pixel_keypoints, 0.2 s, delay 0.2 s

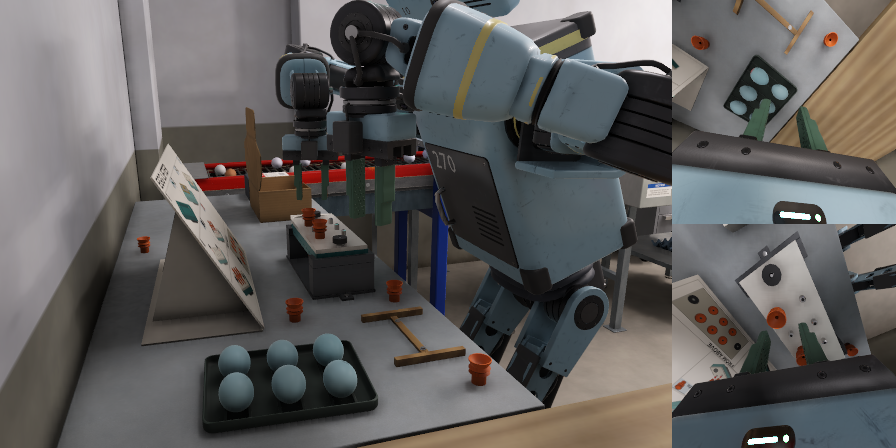R -50 -63 1130, 1 96 26, 100 0 -4, 41. L 42 -16 675, 2 96 27, 62 20 -76, 38. Base. Camera 404, -2 -96 -27

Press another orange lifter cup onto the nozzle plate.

R502360435486453430519451444 L552340400570507401534493408 B500500500
